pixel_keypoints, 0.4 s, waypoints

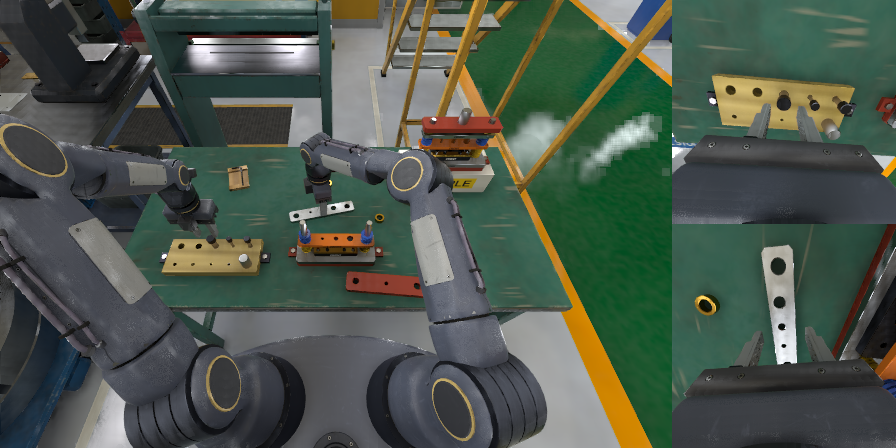R -47 -65 903, 0 56 83, 24 81 -54, 60. L -360 23 782, 0 56 83, 100 0 0, 38. Base. Head 0 56. Camera 766, 0 -56 -83

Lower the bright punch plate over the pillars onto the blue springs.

R483442536483464532488492533 L352472500 B500500500
